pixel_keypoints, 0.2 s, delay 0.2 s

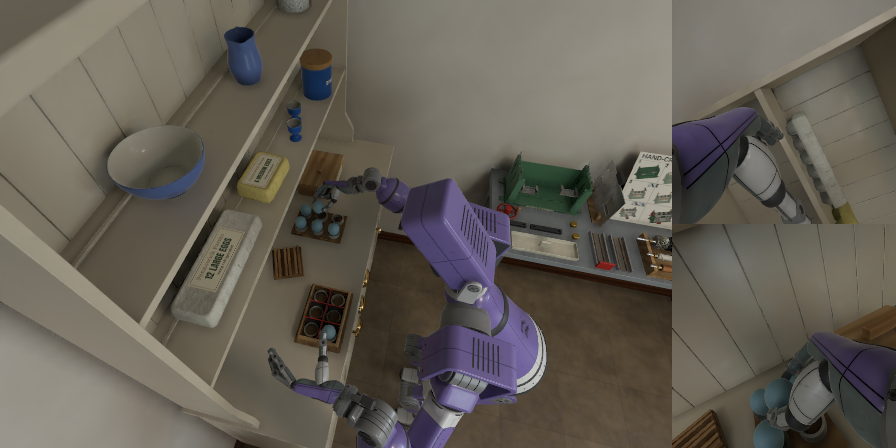R -63 -74 1397, -60 78 19, -65 -61 46, 24, tips 15 20 124, 15 72 125, 6 44 65, -10 42 58. L -82 264 804, -32 -82 47, 94 -32 8, 96, tips 15 12 123, 21 -106 124, 4 -106 125, -13 -107 122. Base. Camera 1197, 0 -60 -80

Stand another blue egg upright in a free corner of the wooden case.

R486447469475493466469487459t501506499i501493499m500500500r500500501 L478764500 B500500500
